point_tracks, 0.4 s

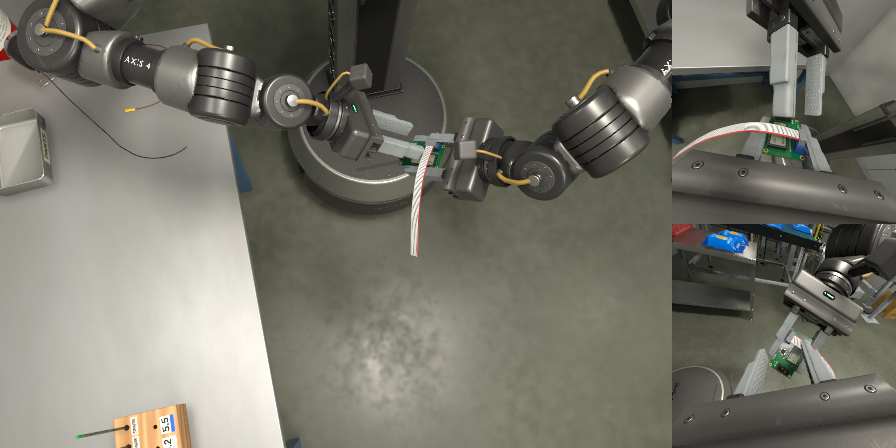R 109 -127 808, 88 16 45, 20 73 -65, 46. L 128 -106 837, -71 -14 69, 31 -94 13, 39. Camera 961, 0 -28 -96
0: (337.3, 118.7, 0.754)
1: (401.1, 124.8, 0.830)
2: (413.9, 152.7, 0.787)
10: (487.1, 159.6, 0.754)
11: (423.0, 137.3, 0.841)
12: (411.8, 172.7, 0.833)

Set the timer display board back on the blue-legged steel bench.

0: (325.8, 120.8, 0.782)
1: (400.1, 122.5, 0.833)
2: (401.4, 158.8, 0.799)
10: (487.3, 159.8, 0.754)
11: (422.2, 140.2, 0.840)
12: (412.8, 169.8, 0.834)
